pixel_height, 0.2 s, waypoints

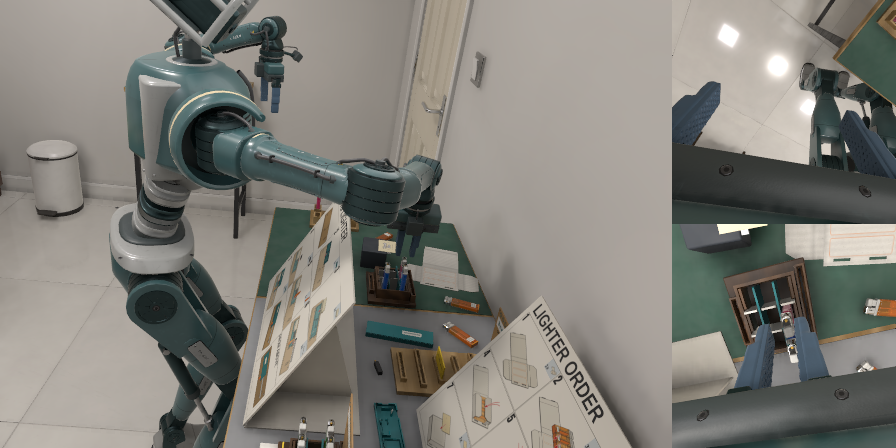R 222 592 1054, 0 98 18, 100 0 -2, 20. L -151 427 1565, 0 100 0, 36 0 -93, 110. Base. Camera 708, 5 46 89, 99 -11 0

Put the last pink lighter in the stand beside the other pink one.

R376217136500500500500 L269102280 B500500500
